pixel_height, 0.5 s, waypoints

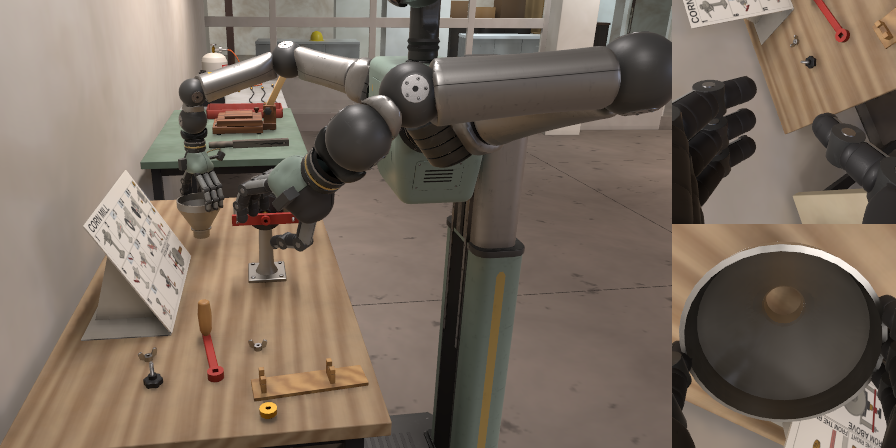R -393 549 1625, 0 100 0, 78 0 -63, 122, tips 0 -71 146, 23 64 147, 0 69 147, -23 65 147. L -98 305 794, -54 66 53, 60 74 -31, 38, tips 0 29 145, 23 -27 146, 0 -27 147, -23 -27 146. Base. Camera 696, 0 36 93, 100 -1 0

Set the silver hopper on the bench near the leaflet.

R199208117500500501486t500539505i500477503m500479504r500478503 L266223392500500500500t500500501i500500500m500500500r500500500 B500500500
